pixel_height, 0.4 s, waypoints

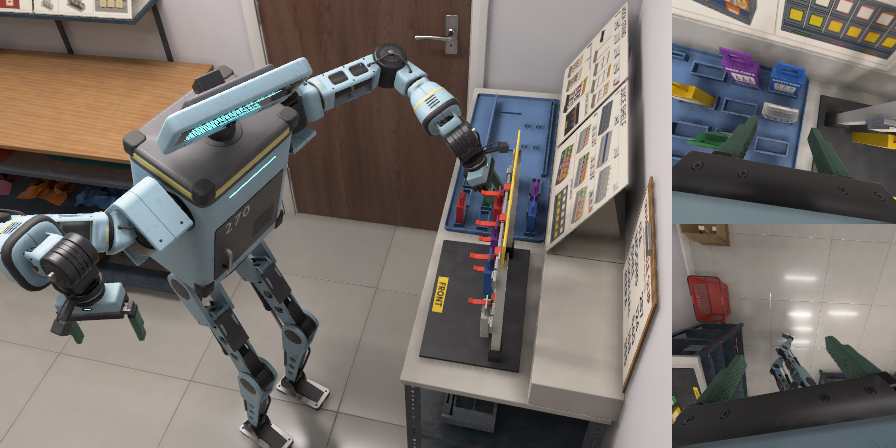R -528 1013 771, -1 100 0, -100 -1 1, 110. L 319 1329 1410, 49 86 -15, -28 -1 -96, 69. Base. Camera 1448, -7 70 71, 100 10 0

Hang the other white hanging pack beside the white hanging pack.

R109333435 L505206074501500500500
